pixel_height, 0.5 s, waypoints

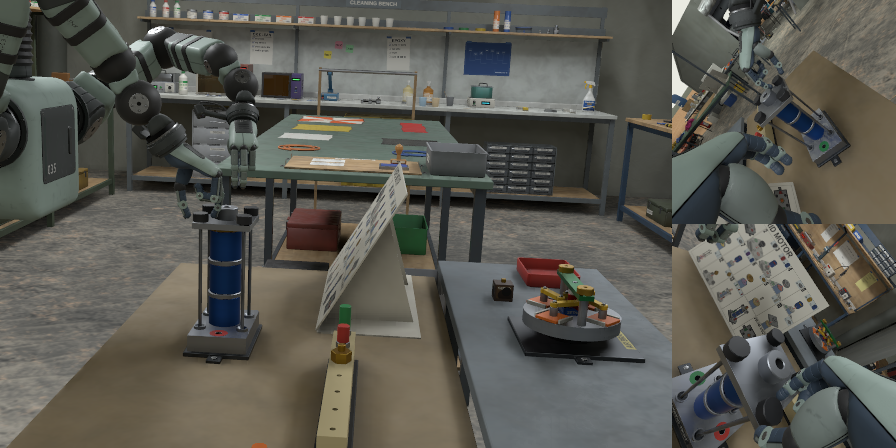R -210 265 1284, 0 100 1, 97 0 22, 19, tips 12 18 104, 13 61 105, 5 37 60, -8 34 54. L -181 251 1540, 0 100 0, -21 0 98, 52, tips 12 -7 105, 20 -71 105, 5 -71 105, -9 -34 55. Base. Camera 502, 1 21 98, 100 -4 0

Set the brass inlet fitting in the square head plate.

R200196261500497500507t500494500i500506500m500500502r500500501 L237179251500500500501t500500500i500499500m500499500r500500500 B500500500
